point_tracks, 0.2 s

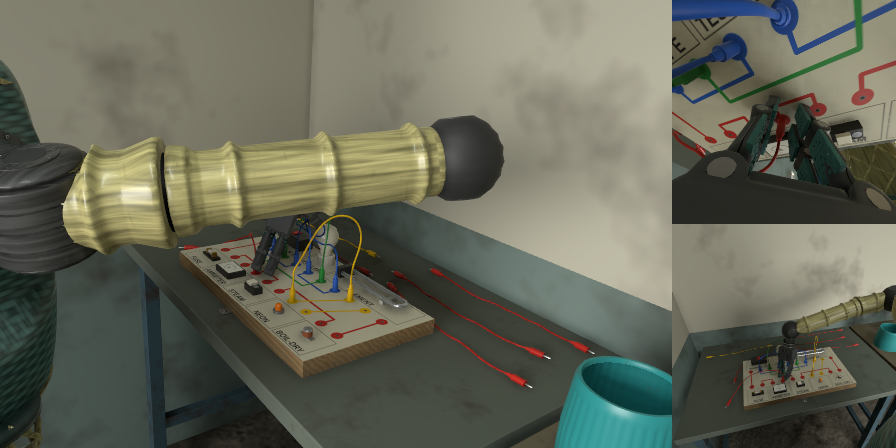R -152 82 1285, -37 87 33, -11 31 -94, 24. Base. Camera 566, 5 -94 -33
0: (283.9, 212.5, 1.246)
1: (267.4, 257.0, 1.306)
2: (262.9, 264.5, 1.265)
base: (0.000, 0.000, 0.000)

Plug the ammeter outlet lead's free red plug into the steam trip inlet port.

0: (285.0, 208.1, 1.242)
1: (270.0, 253.6, 1.303)
2: (265.6, 261.0, 1.262)
